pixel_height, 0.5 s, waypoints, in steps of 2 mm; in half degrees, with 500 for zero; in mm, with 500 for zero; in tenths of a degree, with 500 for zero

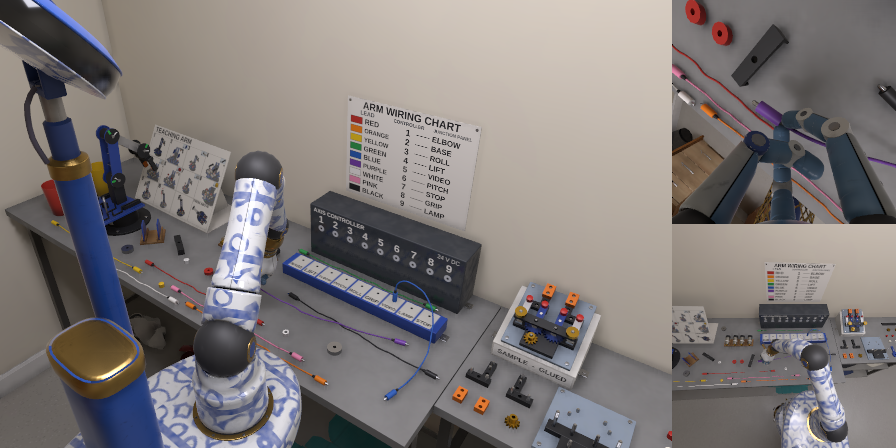R -233 970 1221, -32 93 19, 79 37 -49, 14, tips 0 28 102, 9 1 144, -8 2 144. Base. Camera 1841, 0 53 85, 100 -1 0

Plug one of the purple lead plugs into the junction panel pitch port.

R256228532501501500486t500500500i487499493m513499493 B500500500
